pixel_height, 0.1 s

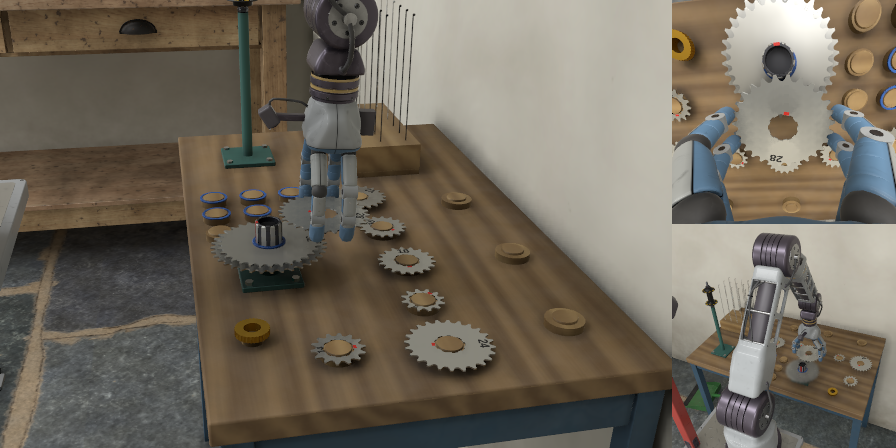R -8 428 961, -6 100 -2, -15 1 99, 107, tips 19 -63 148, 18 60 148, -18 60 148, -18 -62 147. Base. Camera 519, 1 42 91, 100 -1 0

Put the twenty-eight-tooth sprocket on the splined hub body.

R283205099499482503485t500504501i500492501m500493501r500510501 B500500500
